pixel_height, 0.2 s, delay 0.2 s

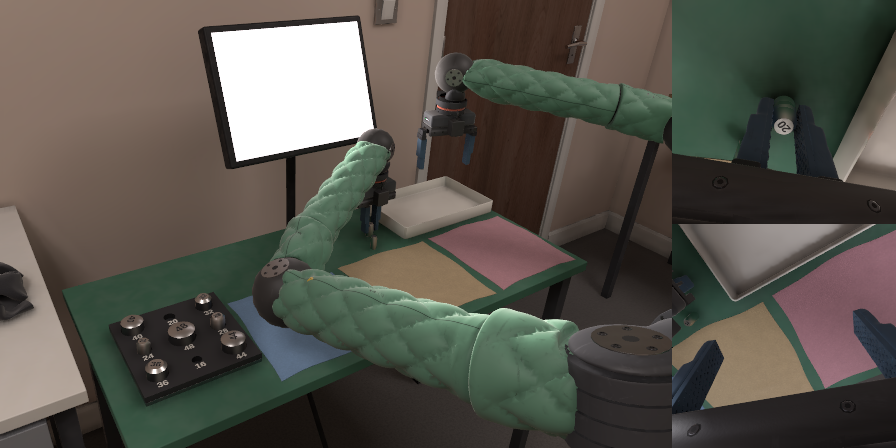R 275 525 1293, 0 100 0, 95 0 31, 110. L 109 699 1275, 0 100 0, 83 0 55, 19. Base. Camera 727, 2 48 88, 100 -4 0

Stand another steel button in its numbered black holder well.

R443160202 L369210073500500500483 B500500500
